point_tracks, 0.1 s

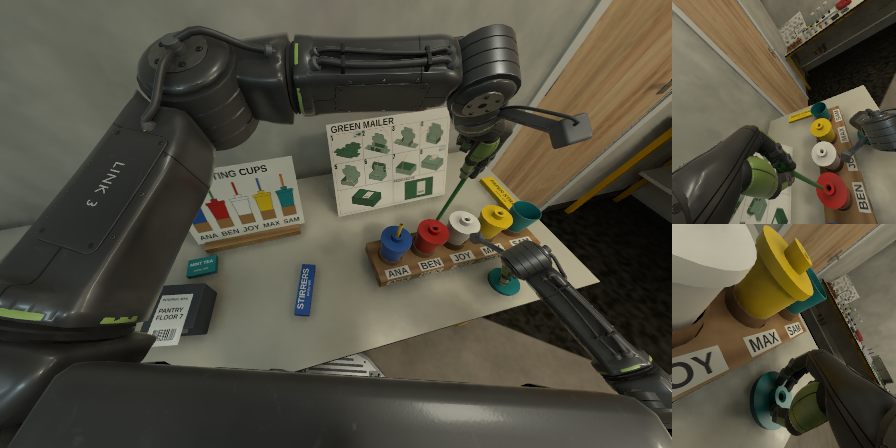R 486 152 635, 15 71 68, 78 -51 36, 25, tips 15 26 124, 24 67 125, 6 66 124, -10 41 59, -22 41 53. L 254 -101 429, 5 55 84, -78 55 -31, 0, tips 14 -39 124, 24 -52 126, 6 -51 125, -10 -42 60, -22 -41 54. Base. Head 3 54. Camera 631, 0 -59 -81
0: (524.5, 249.8, 0.553)
1: (502.4, 281.4, 0.627)
2: (510.5, 272.0, 0.643)
3: (0.015, 0.026, 0.124)
4: (0.024, 0.067, 0.125)
5: (0.006, 0.066, 0.124)
6: (-0.010, 0.041, 0.059)
7: (-0.022, 0.041, 0.053)
10: (504.2, 109.7, 0.329)
11: (464.7, 172.8, 0.426)
12: (470.8, 167.8, 0.432)
13: (0.014, -0.039, 0.124)
14: (0.024, -0.052, 0.126)
15: (0.006, -0.051, 0.125)
16: (-0.010, -0.042, 0.060)
17: (-0.022, -0.041, 0.054)
base: (0.000, 0.000, 0.000)
head: (0.051, 0.941)

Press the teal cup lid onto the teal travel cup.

0: (523.8, 250.5, 0.555)
1: (503.2, 280.6, 0.631)
2: (508.7, 274.3, 0.642)
3: (0.016, 0.031, 0.123)
4: (0.024, 0.065, 0.125)
5: (0.006, 0.065, 0.124)
6: (-0.010, 0.041, 0.060)
7: (-0.021, 0.041, 0.054)
10: (502.4, 118.3, 0.340)
11: (464.2, 178.0, 0.437)
12: (470.2, 173.1, 0.443)
13: (0.015, -0.043, 0.123)
14: (0.023, -0.048, 0.125)
15: (0.006, -0.050, 0.125)
17: (-0.021, -0.041, 0.054)
